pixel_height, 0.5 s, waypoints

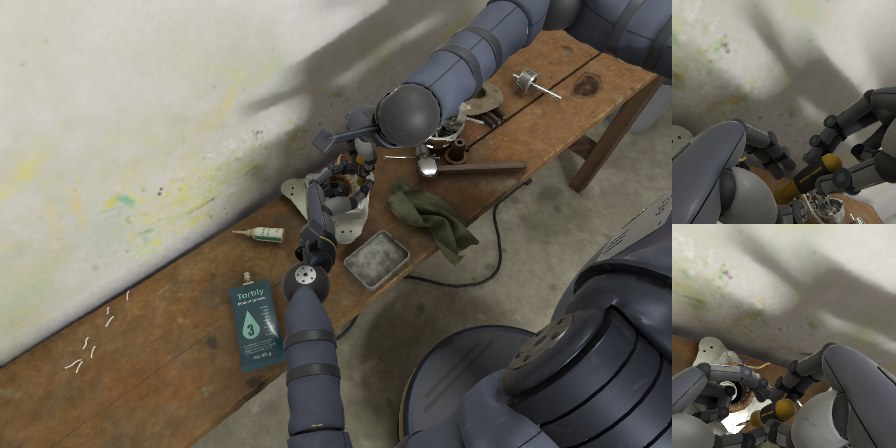R 25 590 489, -1 100 -1, -32 0 95, 15, tips 15 30 124, 23 59 125, 6 60 125, -10 43 56, -22 42 51. L 18 633 490, 77 8 63, 64 0 -77, 29, tips 15 -25 124, 24 -69 125, 6 -69 126, -10 -40 66, -21 -40 59. Base. Camera 783, -3 85 53, 100 3 0

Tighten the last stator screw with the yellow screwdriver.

R361159192501532499486t501509497i499496498m500495498r500500500l500500500 L357176149500500500501t500500500i500500500m500500500r500500500l500500500 B500500500
